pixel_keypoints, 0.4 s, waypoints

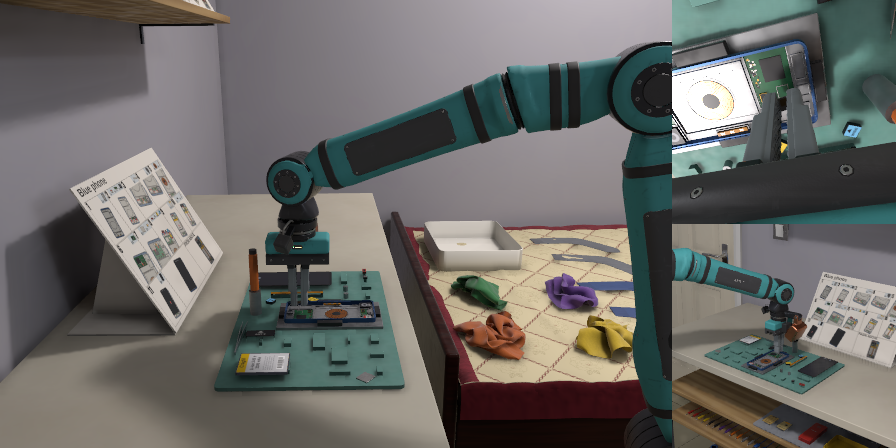R -67 135 1055, 0 96 29, -100 1 -1, 7. Base. Camera 1274, -1 -96 -29

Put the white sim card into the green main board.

R461527503468620503456620503 B500500500
